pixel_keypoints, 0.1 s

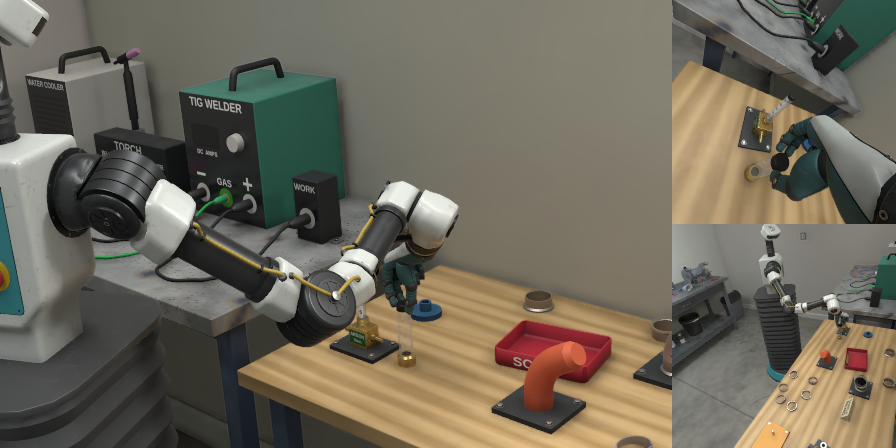R 124 145 1901, 8 94 34, -42 -28 86, 28, tips 15 27 124, 24 69 125, 6 70 125, -10 40 65, -21 39 59. Base. Camera 916, -8 -94 -34

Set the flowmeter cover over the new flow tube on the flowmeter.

R563541504574639502560624505t500496500i500502500m500501501r500500501l500500501 B500500500
